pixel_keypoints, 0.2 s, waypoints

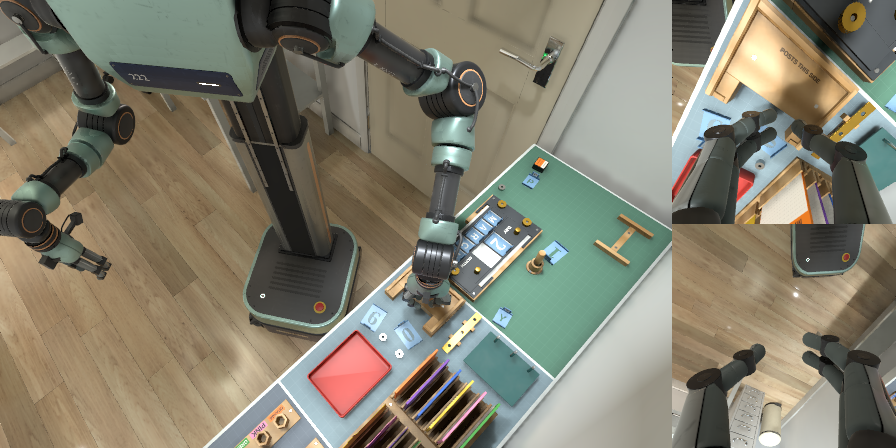R -573 105 1005, 10 49 87, 97 16 -19, 41, tips 0 -30 145, 12 28 147, -12 28 147. L 212 185 1026, 11 50 86, 96 15 -22, 16, tips 0 17 146, 12 -16 147, -12 -15 147. Base. Camera 1069, -10 -49 -87

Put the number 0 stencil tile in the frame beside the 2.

R222531500243562501268569499t500500500i500500500m500500500 L565614491568645491560632495t500499500i500500500m500500500 B500501500
